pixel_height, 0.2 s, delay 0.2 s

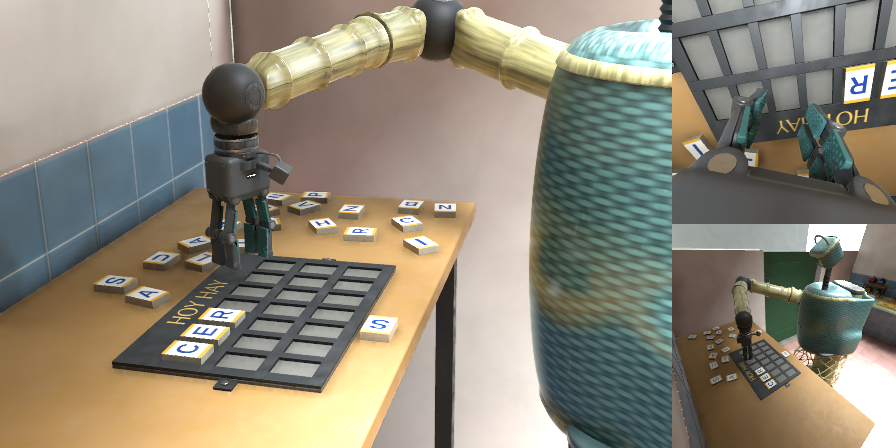R -150 441 1235, -1 100 0, -67 0 -74, 52. Base. Camera 508, -1 31 95, 100 3 0

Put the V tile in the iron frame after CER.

R262223068499554500500 B500500500
